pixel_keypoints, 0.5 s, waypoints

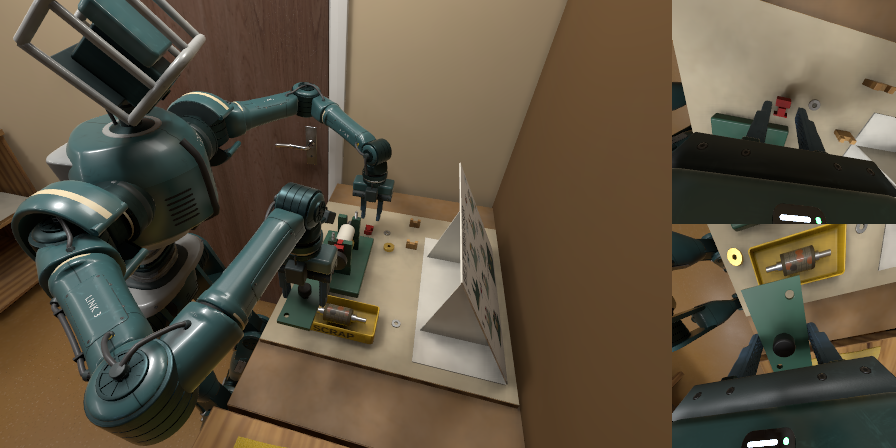R -59 134 669, -2 78 63, 96 18 -19, 62. L 105 -27 1061, -1 78 63, 97 17 -19, 34. Base. Camera 715, 2 -78 -63

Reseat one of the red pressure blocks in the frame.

R466533498450597497487609500 L536452526540503524524499524
